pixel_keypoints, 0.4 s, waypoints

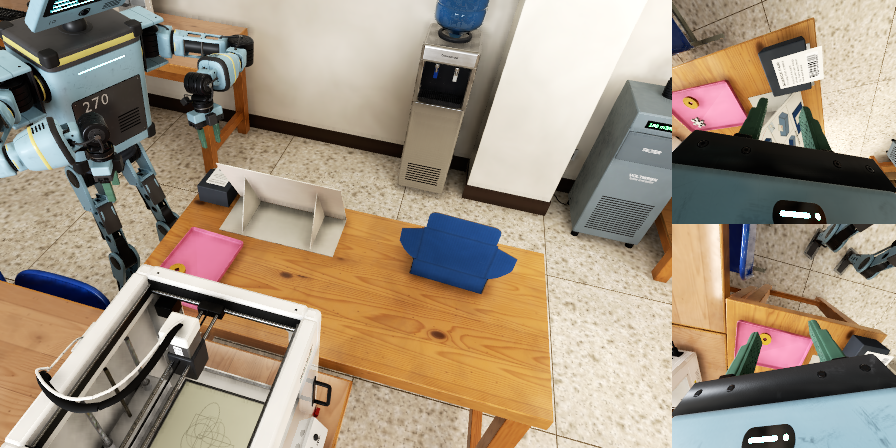R -660 -103 1425, -7 72 69, -18 -69 70, 66. L -436 -288 1676, 3 79 61, 70 -46 55, 45. Base. Camera 1219, 6 -72 -69

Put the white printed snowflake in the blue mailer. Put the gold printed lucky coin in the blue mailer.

R268398500 L368328500 B536439536
